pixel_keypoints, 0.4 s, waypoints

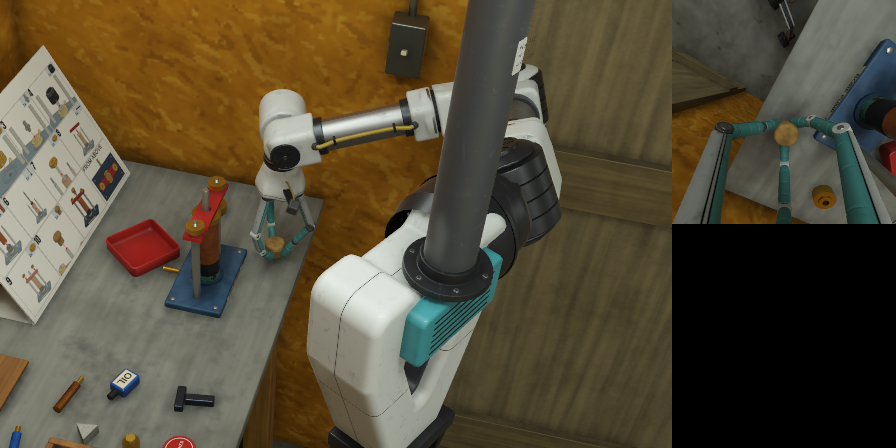R -106 47 1811, -7 75 66, -97 -19 12, 17, tips 0 -11 199, 12 8 199, -16 10 199. Base. Camera 2078, 8 -75 -66

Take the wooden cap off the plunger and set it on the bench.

R443467503447543503435539502t500506498i485495495m516493494 B500500500
